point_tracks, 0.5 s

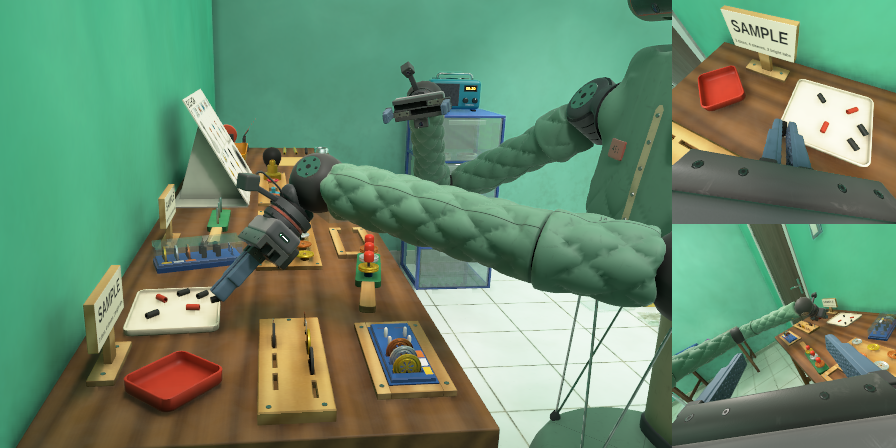R 163 -229 1271, -23 33 -92, -95 10 28, 110. L -160 92 861, -65 73 -20, -37 -8 93, 8. Base. Camera 383, 2 -96 -27
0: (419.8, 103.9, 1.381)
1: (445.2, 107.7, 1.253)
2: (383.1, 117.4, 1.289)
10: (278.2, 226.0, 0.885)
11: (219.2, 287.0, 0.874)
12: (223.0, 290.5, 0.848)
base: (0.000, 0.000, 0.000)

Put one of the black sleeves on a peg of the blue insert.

0: (419.7, 103.9, 1.381)
1: (445.1, 107.8, 1.253)
2: (383.0, 117.5, 1.289)
10: (309.6, 212.2, 0.847)
11: (271.2, 290.3, 0.848)
12: (267.4, 289.6, 0.828)
